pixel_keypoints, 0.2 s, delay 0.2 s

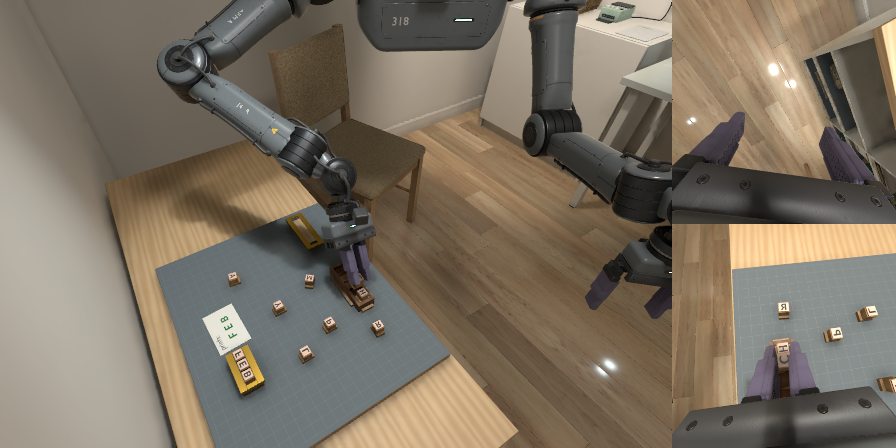R 48 106 780, 24 96 15, -85 28 -45, 17. L 504 140 669, -8 77 64, -99 -14 4, 94. Base. Camera 710, -2 -71 -70

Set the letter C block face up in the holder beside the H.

R509501519525582514518586524 L828545500 B500500500
